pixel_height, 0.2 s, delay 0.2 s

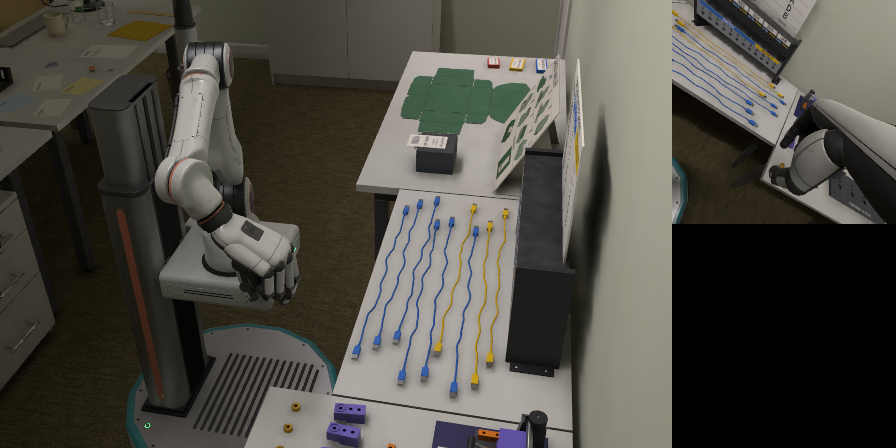R -162 944 1183, -1 100 1, 97 1 -23, 22, tips 22 35 176, 22 95 177, 9 62 105, -14 57 93, -30 56 84. Base. Camera 1144, -2 55 83, 100 3 0

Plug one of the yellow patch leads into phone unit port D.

R318282199500500498504t500498500i500505501m500500501r500500500l500499500
